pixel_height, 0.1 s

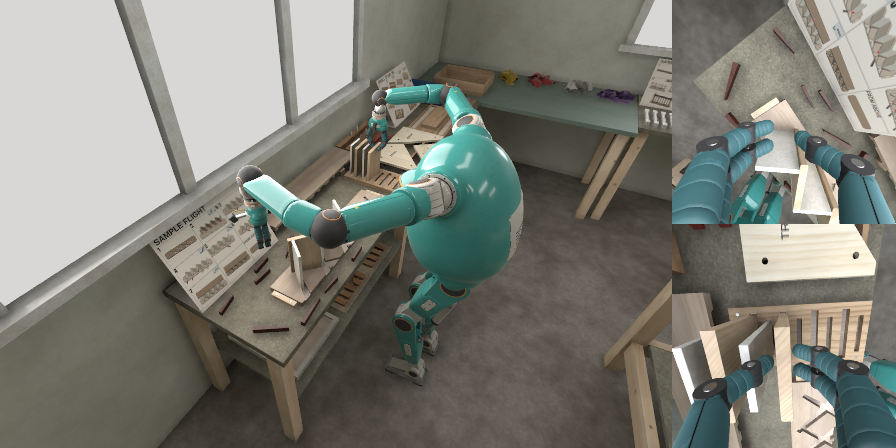R 187 884 1593, 0 100 1, 86 1 -51, 20, tips 0 -19 145, 12 17 147, -12 18 146. L -241 812 866, 0 100 -1, -38 1 92, 22, tips 0 20 145, 12 -19 146, -12 -19 146. Base. Camera 1064, 0 65 76, 100 1 0

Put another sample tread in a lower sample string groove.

R375145180500500500494t500503501i500495500m500496500 L261239252500500500501t500500500i500500500m500500500
